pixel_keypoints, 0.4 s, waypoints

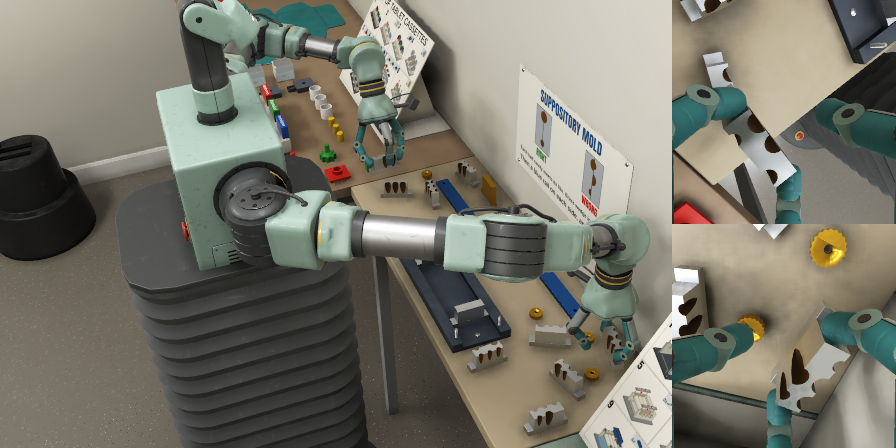R 479 210 1448, 10 79 61, 99 -13 0, 53, tips 0 -30 145, 34 15 146, -34 15 146. L 116 -153 1884, 21 95 22, 21 18 -96, 53, tips 0 31 145, 34 -15 146, -33 -15 146. Base. Camera 1164, -10 -79 -61

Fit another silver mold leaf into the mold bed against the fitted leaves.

R751561506728630514761642497t500500500i488497498m512497498 L539325500552402504545399496t500500500i488502498m511502498 B500500500
